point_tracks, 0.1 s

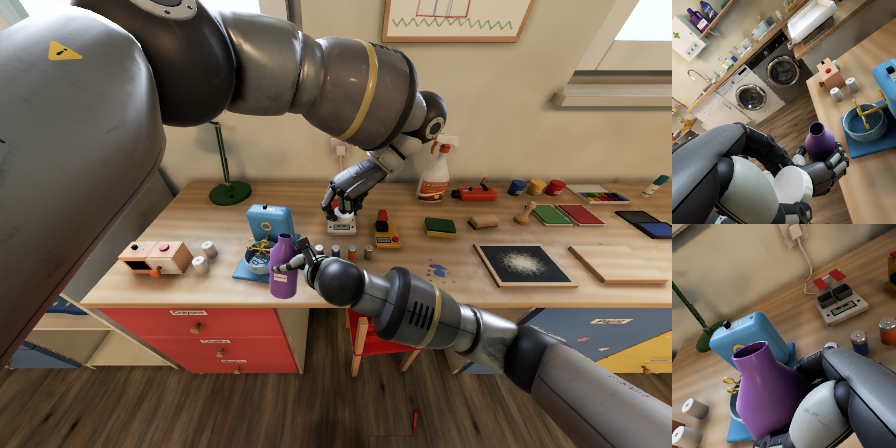R -120 87 519, -89 21 41, 32 -35 88, 50, tips 13 10 105, 17 73 105, 3 72 105, -11 72 102, -23 73 92. L 16 -22 436, -9 75 66, 95 -14 28, 31, tips 15 -18 104, 20 -61 105, 6 -62 105, -8 -36 47, -18 -35 43. Camera 552, 0 -74 -67
0: (328.4, 252.4, 0.469)
1: (274.6, 268.4, 0.488)
2: (290.5, 253.4, 0.549)
3: (0.013, 0.010, 0.105)
4: (0.017, 0.073, 0.105)
5: (0.003, 0.072, 0.105)
6: (-0.011, 0.072, 0.102)
7: (-0.023, 0.073, 0.092)
10: (351.7, 152.7, 0.358)
11: (355.4, 210.0, 0.443)
12: (330.9, 213.2, 0.429)
13: (0.015, -0.018, 0.104)
14: (0.020, -0.061, 0.105)
15: (0.006, -0.062, 0.105)
16: (-0.008, -0.036, 0.047)
17: (-0.018, -0.035, 0.043)

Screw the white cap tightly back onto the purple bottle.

0: (351.9, 253.2, 0.463)
1: (298.5, 264.9, 0.493)
2: (309.1, 250.6, 0.538)
3: (0.016, 0.047, 0.094)
4: (0.017, 0.050, 0.102)
5: (0.004, 0.060, 0.103)
6: (-0.010, 0.066, 0.102)
7: (-0.023, 0.074, 0.092)
10: (351.7, 152.6, 0.358)
11: (351.9, 210.4, 0.441)
12: (334.7, 212.6, 0.431)
13: (0.017, -0.051, 0.091)
14: (0.018, -0.045, 0.100)
15: (0.005, -0.048, 0.101)
17: (-0.018, -0.034, 0.043)
